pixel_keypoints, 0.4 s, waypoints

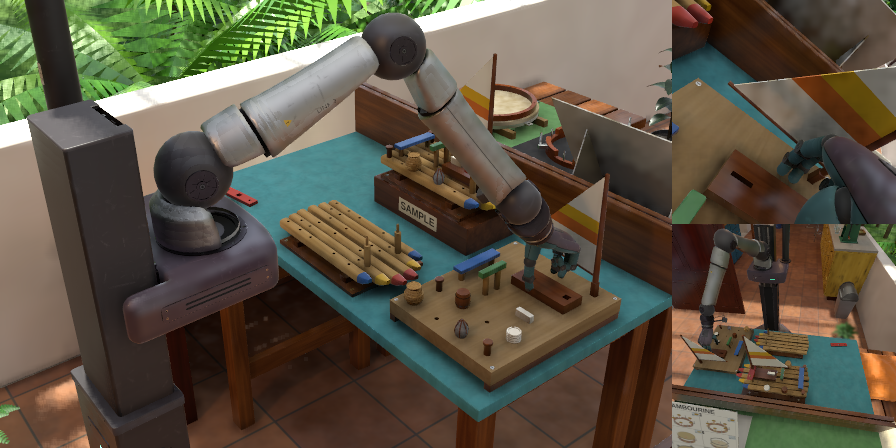R 392 99 1581, 2 86 51, 81 -31 50, 64, tips 15 7 124, 24 86 125, 7 86 125, -10 41 66, -21 39 59. Base. Camera 986, -3 -86 -50

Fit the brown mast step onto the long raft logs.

R714511513692603513721580512t500500500i500500500m500500500r500500499l500500500 B500500500
